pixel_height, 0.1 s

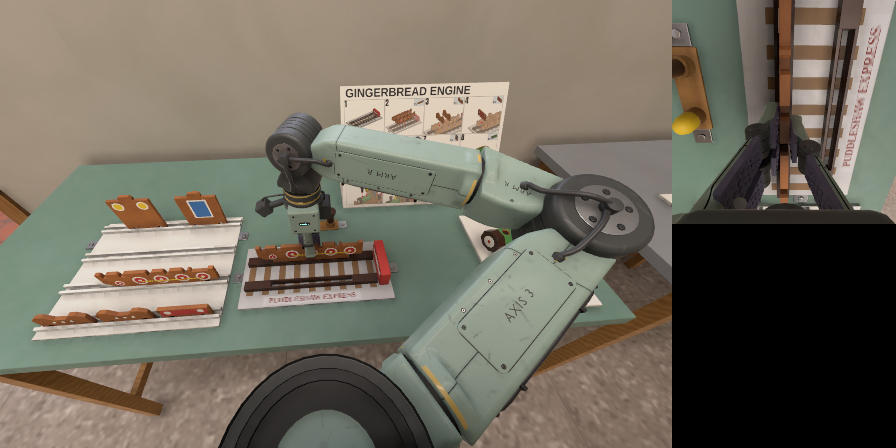R -56 448 337, 1 100 -1, 8 -1 -100, 8. Base. Head -5 48. Camera 500, 0 74 67, 100 0 0

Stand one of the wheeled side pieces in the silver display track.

R309248045500500500501 B500500500
